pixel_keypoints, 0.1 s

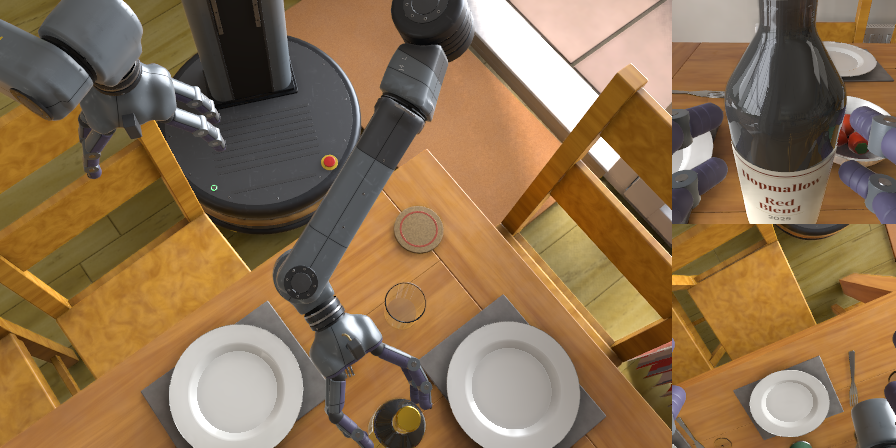R -254 -114 984, -1 33 94, 97 -22 8, 151, tips 22 -87 176, 22 87 176, -22 87 176, -22 -87 176. L 86 300 1099, 53 84 7, -82 54 -19, 90, tips 22 56 176, 22 -53 176, -22 -53 176, -22 53 176. Camera 1282, 1 -33 -94

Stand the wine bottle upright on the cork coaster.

R295313500 L517698501530823502584765500t500497500i500505500m500505500r500495500
